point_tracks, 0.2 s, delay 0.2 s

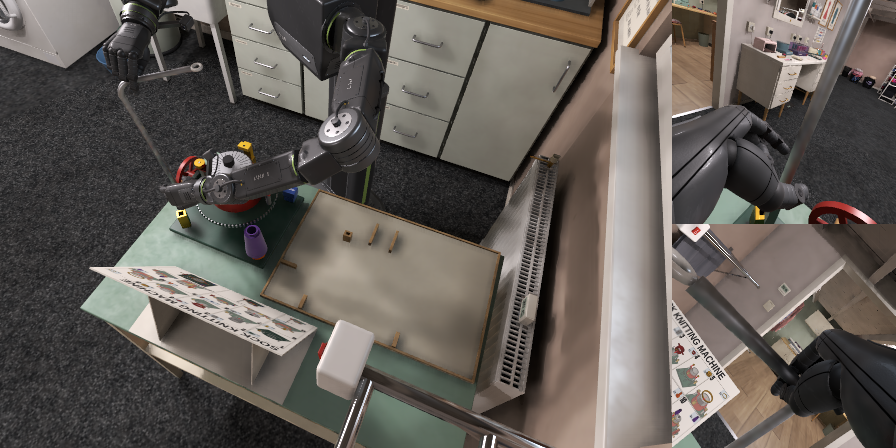R -380 -252 757, -18 88 43, -1 44 -90, 0, tips 8 44 99, 15 40 103, 5 38 52, -8 36 47, -18 35 43. L -396 -101 986, -47 -31 83, 85 -42 32, 22, tips 13 -15 105, 13 -64 106, 5 -36 62, -8 -34 56, -18 -33 50. Base. Camera 981, 4 -55 -83
0: (131.8, 19.7, 0.705)
1: (136.6, 88.9, 0.766)
2: (131.7, 90.4, 0.748)
3: (0.008, 0.044, 0.099)
4: (0.015, 0.040, 0.103)
5: (0.005, 0.038, 0.052)
6: (-0.008, 0.036, 0.047)
7: (-0.018, 0.035, 0.043)
10: (181.3, 194.3, 0.886)
11: (182.4, 178.8, 0.992)
12: (165.7, 185.5, 0.979)
13: (0.013, -0.015, 0.105)
14: (0.013, -0.064, 0.106)
15: (0.005, -0.036, 0.062)
16: (-0.008, -0.034, 0.056)
17: (-0.018, -0.033, 0.050)
base: (0.000, 0.000, 0.000)

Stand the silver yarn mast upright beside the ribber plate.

0: (132.0, 19.2, 0.704)
1: (136.7, 88.6, 0.765)
2: (131.8, 90.0, 0.747)
3: (0.023, 0.068, 0.082)
4: (0.018, 0.024, 0.094)
5: (0.005, 0.038, 0.053)
6: (-0.009, 0.035, 0.047)
10: (181.2, 194.2, 0.886)
11: (181.4, 179.0, 0.992)
12: (166.3, 185.0, 0.980)
13: (0.013, -0.019, 0.105)
14: (0.012, -0.060, 0.106)
